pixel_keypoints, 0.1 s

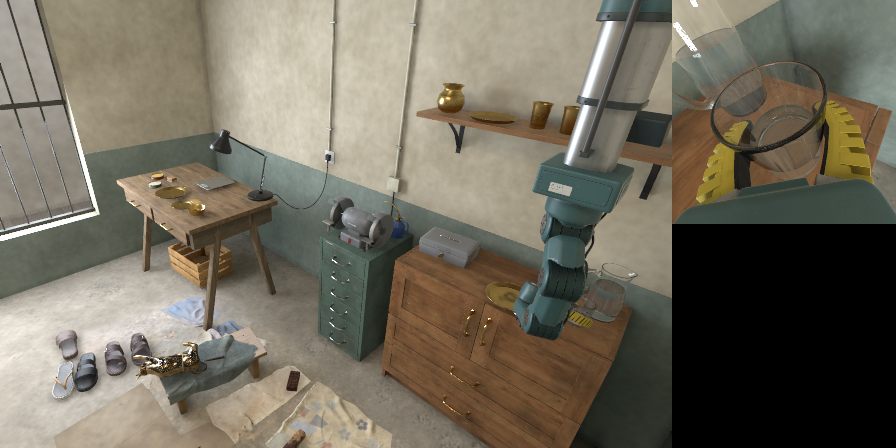R 910 336 1407, 90 38 20, 0 46 -89, 70. Base. Camera 1781, 4 -89 -46

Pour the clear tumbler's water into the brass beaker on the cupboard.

R720609491740615488753637495 B500500500
